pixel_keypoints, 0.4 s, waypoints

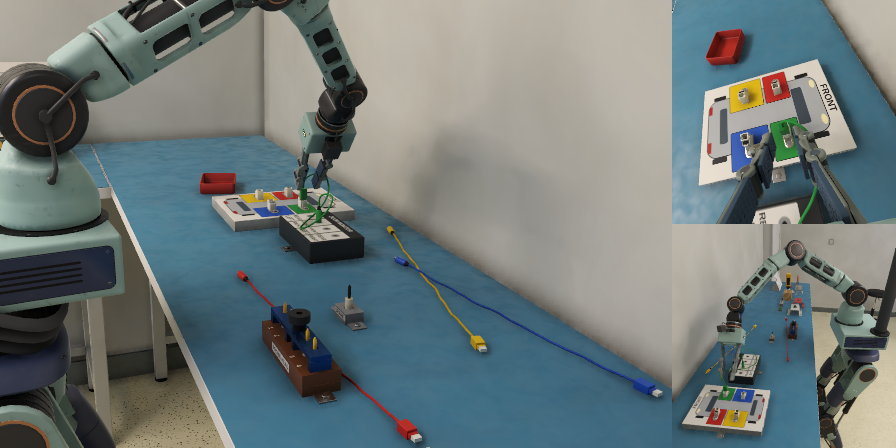R -58 -95 1570, -27 56 78, 92 -8 37, 27. Base. Camera 479, 2 -95 -30

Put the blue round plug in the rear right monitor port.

R494342468469400470489399470 B500500500
